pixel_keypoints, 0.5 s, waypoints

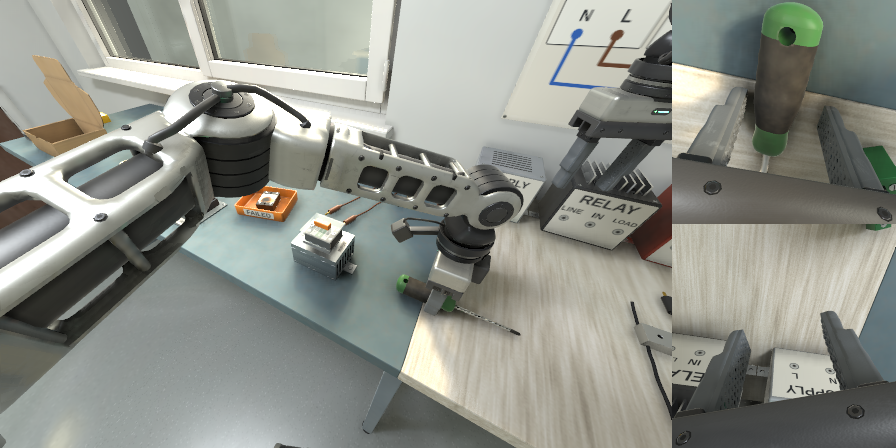R 380 -67 370, 0 74 67, -99 -7 8, 54. L 177 123 429, 0 74 67, 49 -58 65, 54. Base. Head 6 42. Camera 397, 0 -74 -67

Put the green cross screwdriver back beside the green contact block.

R816304499772435501720430498 L617469346598538383586587368 B500500500
